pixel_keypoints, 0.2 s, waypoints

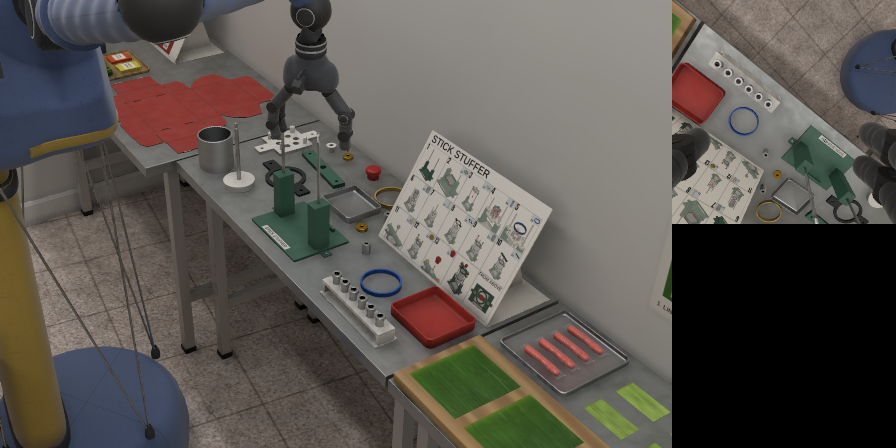R -50 -181 1863, -1 81 58, -93 -23 29, 121, tips 0 -73 177, 15 70 178, -15 70 178. Base. Camera 1330, 1 -83 -56

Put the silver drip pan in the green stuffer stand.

R475292498510382498443359499t500500500i500500500m500500500 B500500500
